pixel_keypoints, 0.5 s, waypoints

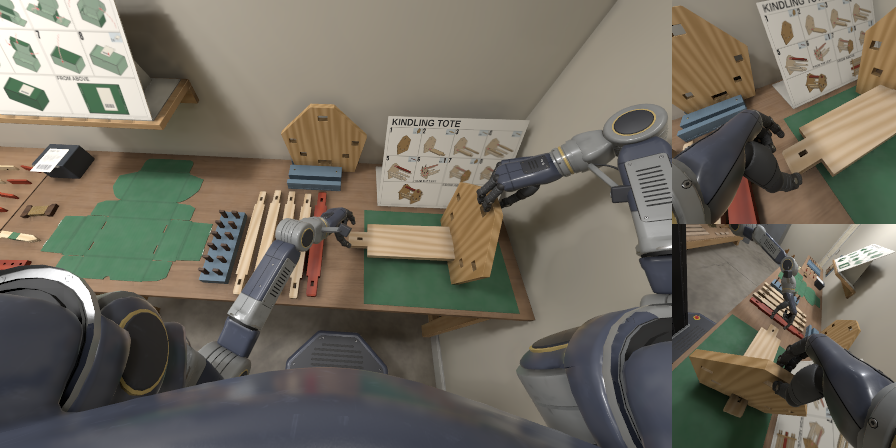R 368 -45 574, -4 50 87, -99 -10 2, 12, tips 15 32 124, 25 59 125, 7 59 125, -10 42 56, -22 42 51. L 44 26 745, 47 49 73, -22 87 -44, 42, tips 16 -8 125, 15 -85 125, 6 -43 74, -10 -41 66, -22 -39 59. Base. Head 4 60. Camera 1604, 0 -50 -87

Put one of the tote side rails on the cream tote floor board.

R689420512658473509650472509t503531486i496485494m498486492r500500500l501499501 L486465460497516470508491462t500501500i500500500m500500500r500500500l500500500 B500500500 E499500
